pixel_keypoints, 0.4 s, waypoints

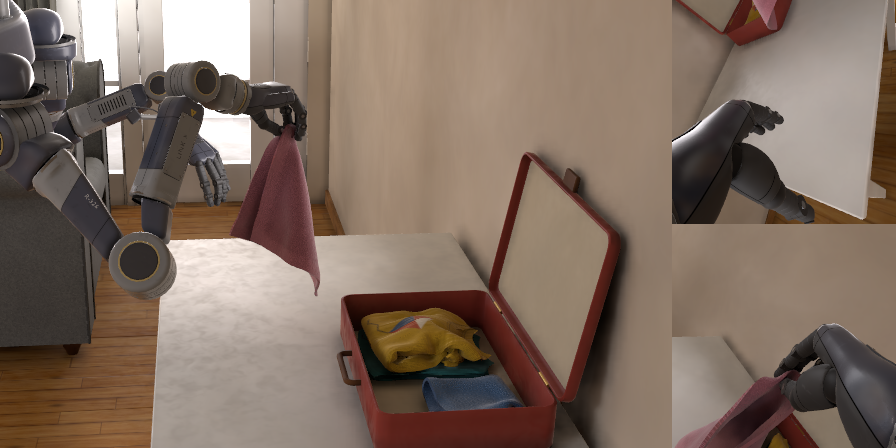R -88 -156 1836, 35 70 62, 65 -66 38, 0, tips 8 48 121, 18 56 125, 4 62 127, -12 52 122, -27 53 109. L -302 -64 2252, -2 94 35, -74 -25 62, 96, tips 15 13 123, 21 -106 124, 4 -107 125, -13 -107 121, -28 -104 102. Base. Camera 858, 2 -94 -35

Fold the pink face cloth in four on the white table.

R421284500t512526485i502480491m501485493r500499499l500500500 L357373500341445500376464500i500500500m500499500l501500500 B500500500
